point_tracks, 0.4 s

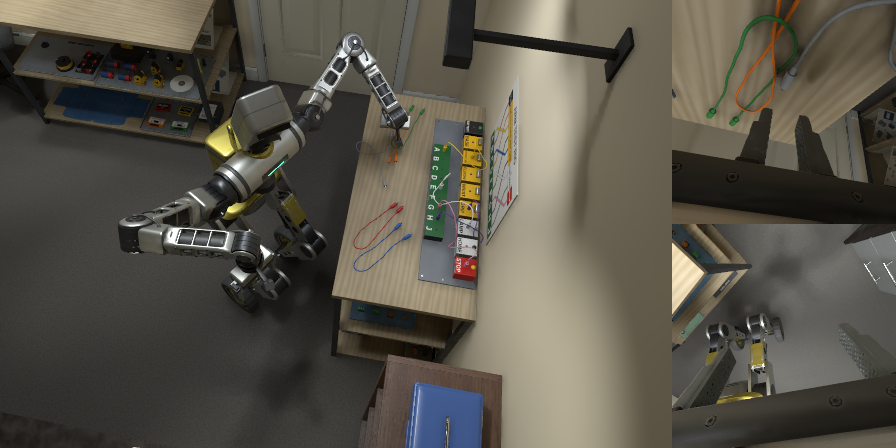R -218 156 1399, -3 49 87, -64 66 -39, 110. L 224 -388 2020, 3 -5 100, -100 -9 2, 26. Base. Camera 1634, 3 -49 -87
0: (249.9, 261.5, 1.295)
1: (271.6, 263.8, 1.425)
2: (238.2, 297.4, 1.374)
10: (394.7, 119.8, 1.901)
11: (386.1, 123.9, 2.021)
12: (397.8, 124.9, 2.020)
base: (0.000, 0.000, 0.000)

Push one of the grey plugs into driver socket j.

0: (250.0, 261.5, 1.295)
1: (271.6, 263.8, 1.425)
2: (238.2, 297.4, 1.374)
10: (391.1, 125.0, 1.918)
11: (385.7, 126.7, 2.038)
12: (397.1, 129.0, 2.034)
